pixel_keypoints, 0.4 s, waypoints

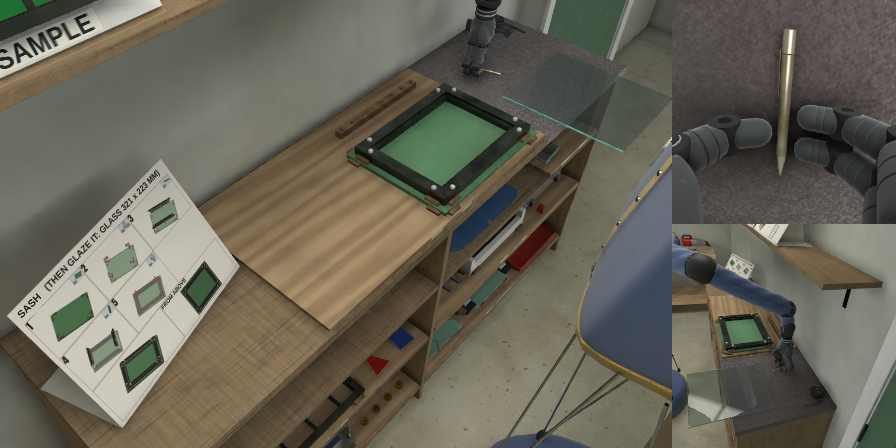R 426 -473 1990, 1 68 73, -45 66 -60, 19, tips 0 -22 158, 15 20 159, -15 20 160. Base. Camera 1124, 0 -69 -73

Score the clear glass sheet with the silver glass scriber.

R644217501641263503636275500t500499500i500500500m500501500 B500500500
